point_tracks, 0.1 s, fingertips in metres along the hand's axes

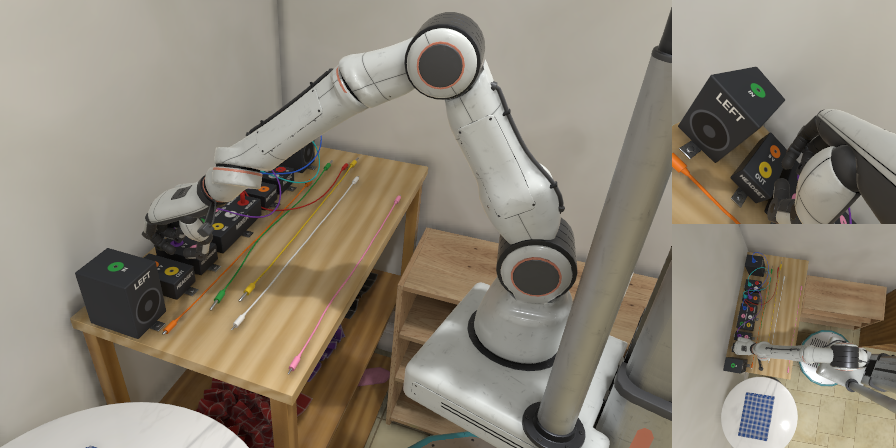R -328 64 1165, -8 71 70, -96 -24 14, 7, tips 24 46 155, 25 87 157, 9 62 105, -14 57 94, -31 56 84. Base. Camera 1620, 1 -84 -55
0: (172.5, 212.5, 1.080)
1: (185.6, 255.0, 1.163)
2: (174.0, 251.8, 1.167)
3 thumb: (0.024, 0.046, 0.155)
4 index: (0.025, 0.087, 0.157)
5 middle: (0.009, 0.062, 0.105)
6 ring: (-0.014, 0.057, 0.094)
7 little: (-0.031, 0.056, 0.084)
base: (0.000, 0.000, 0.000)

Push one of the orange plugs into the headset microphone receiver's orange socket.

0: (170.3, 214.2, 1.071)
1: (185.7, 261.0, 1.143)
2: (175.8, 256.5, 1.153)
4 index: (0.025, 0.086, 0.157)
6 ring: (-0.014, 0.058, 0.094)
7 little: (-0.030, 0.056, 0.085)
